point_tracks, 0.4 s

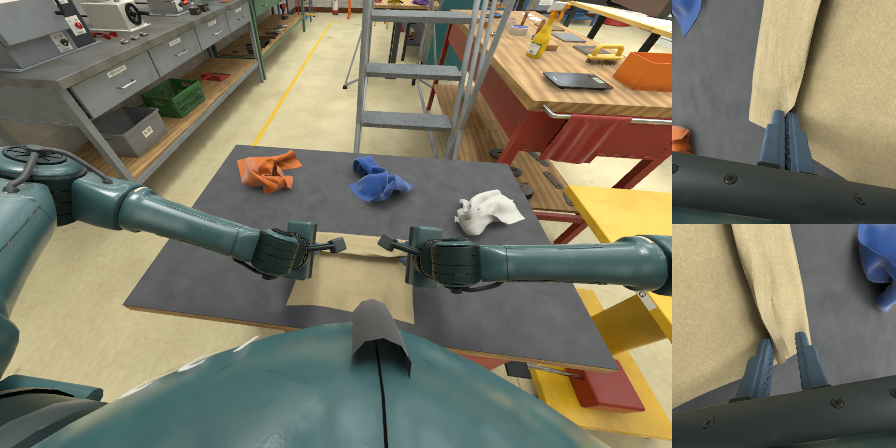R 159 66 571, -6 5 100, 11 -99 5, 24. L -52 57 593, 21 6 98, -10 99 -4, 2. Base. Head 7 49. Camera 1306, 0 -66 -75
0: (427.7, 256.5, 0.452)
1: (404.0, 261.6, 0.570)
2: (405.8, 242.4, 0.572)
10: (294.9, 249.2, 0.476)
11: (312.8, 251.8, 0.593)
12: (313.8, 242.6, 0.594)
base: (0.000, 0.000, 0.000)
head: (0.126, 0.854)

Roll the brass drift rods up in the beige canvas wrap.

0: (433.7, 257.0, 0.429)
1: (407.6, 263.0, 0.547)
2: (409.7, 241.2, 0.550)
10: (294.9, 249.2, 0.476)
11: (312.8, 251.4, 0.593)
12: (313.7, 242.9, 0.594)
